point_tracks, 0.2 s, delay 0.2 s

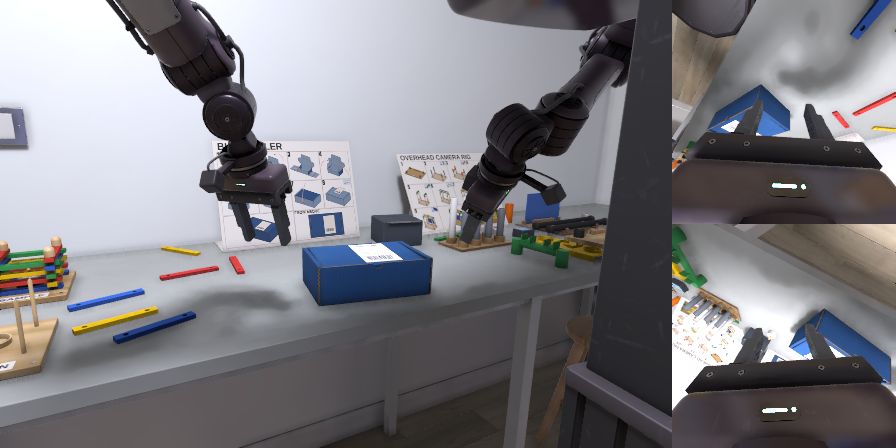R 259 2 752, -2 64 77, -63 58 -51, 60. L -115 18 674, 15 84 53, -92 -9 39, 59. Base. Camera 302, 1 -98 -21
0: (496.2, 176.5, 0.660)
1: (484.7, 211.4, 0.772)
2: (464.8, 237.0, 0.732)
10: (246.5, 167.9, 0.610)
11: (245.6, 231.5, 0.689)
12: (286.3, 236.1, 0.658)
base: (0.000, 0.000, 0.000)

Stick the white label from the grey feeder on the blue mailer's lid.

done
